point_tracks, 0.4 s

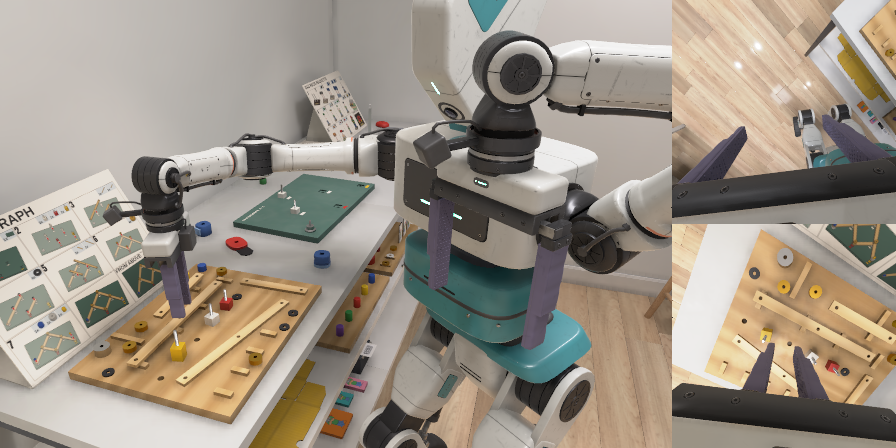R -292 152 973, 3 90 44, 0 -44 90, 32. L 165 90 585, 2 90 43, -56 -35 75, 128. Base. Camera 1442, -2 -90 -43
0: (169.2, 247.7, 0.920)
1: (176.3, 311.7, 0.949)
2: (183.8, 295.9, 0.996)
10: (493.0, 205.4, 0.533)
11: (434.9, 275.1, 0.640)
12: (536.4, 336.2, 0.529)
base: (0.000, 0.000, 0.000)

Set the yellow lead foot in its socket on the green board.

0: (160.7, 264.0, 0.891)
1: (166.3, 329.8, 0.919)
2: (176.5, 312.8, 0.966)
10: (493.1, 205.6, 0.533)
11: (434.9, 275.1, 0.640)
12: (536.5, 336.3, 0.529)
